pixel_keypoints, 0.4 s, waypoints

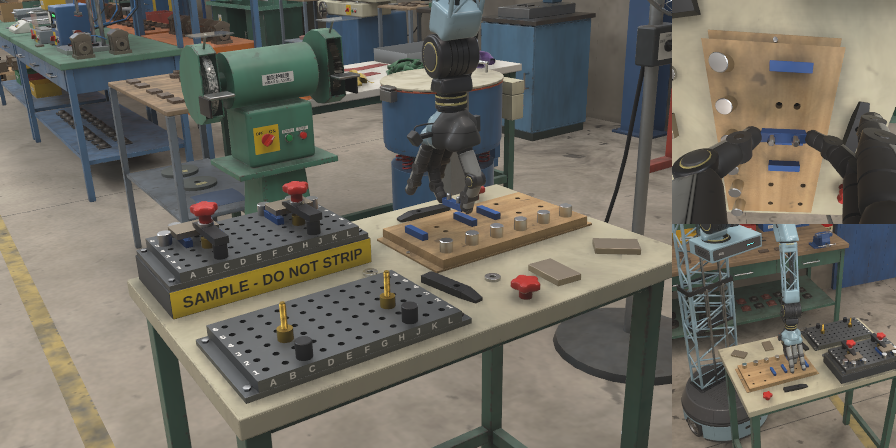R 231 -54 1495, 8 93 37, -50 -28 82, 54, tips 0 -41 176, 30 103 174, 0 37 178, -30 99 175. Camera 570, -6 -93 -35

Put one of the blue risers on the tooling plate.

R595368451614462464595449456t500511498i500504498m500483496r500497501
